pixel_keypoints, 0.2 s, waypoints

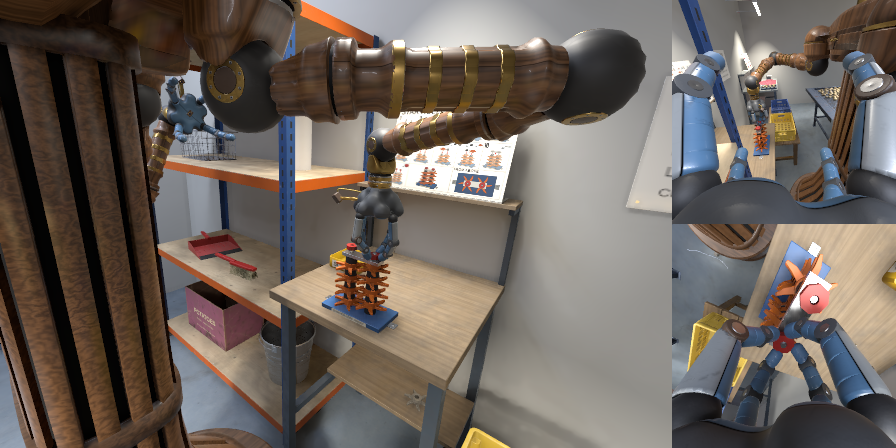R 104 78 828, -4 96 27, 83 -12 54, 25, tips 0 -22 177, 21 -7 177, 6 23 178, -23 7 178. L -404 -345 941, 73 17 -66, -50 -52 -69, 195, tips 0 110 179, 110 0 179, 0 -110 179, -110 0 179. Base. Camera 495, 4 -96 -28

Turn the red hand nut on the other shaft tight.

R541476499533543504541539494t500519489i473520482m484470481r530479481 L353335500 B501500500
